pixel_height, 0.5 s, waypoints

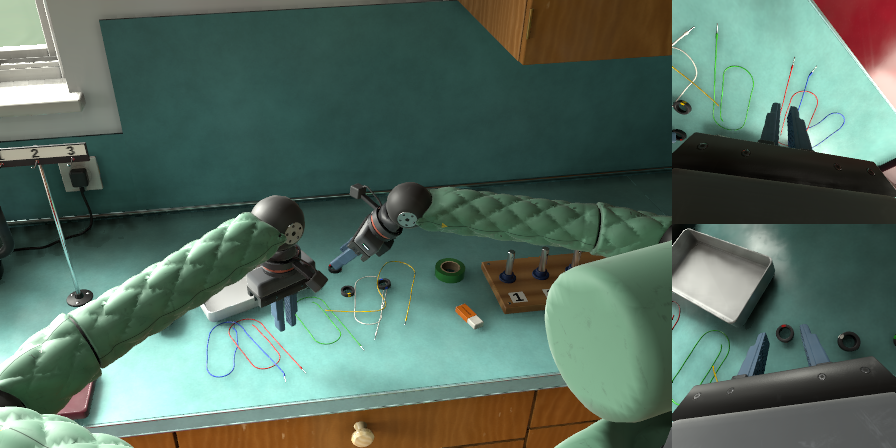R -1 849 1139, -62 74 24, 37 0 93, 44. L -103 812 900, 0 100 0, -82 0 -58, 12. Camera 889, -1 56 83, 100 2 0

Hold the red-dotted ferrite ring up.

R335262019500500500500 L284320078
